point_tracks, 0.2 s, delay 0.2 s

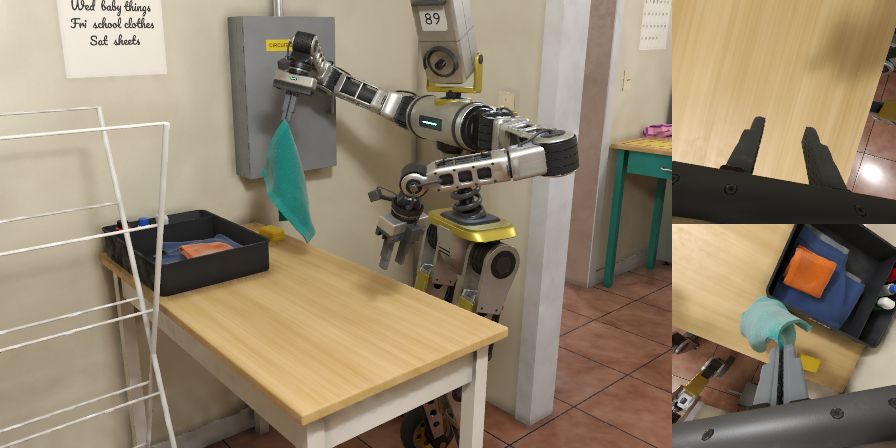R -137 -299 1790, -25 96 12, -95 -26 19, 2. L 128 84 1452, -18 85 50, 76 -19 62, 40. Base. Camera 631, -1 -96 -28
0: (296.2, 74.2, 1.776)
1: (289.7, 117.4, 1.788)
2: (282.3, 115.6, 1.792)
10: (403.8, 214.8, 1.392)
11: (400.5, 256.8, 1.471)
12: (381.7, 263.0, 1.433)
base: (0.000, 0.000, 0.000)

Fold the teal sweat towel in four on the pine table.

0: (307.6, 75.9, 1.735)
1: (303.3, 120.5, 1.754)
2: (296.1, 119.1, 1.753)
10: (403.8, 215.0, 1.392)
11: (400.6, 257.0, 1.471)
12: (381.7, 263.1, 1.433)
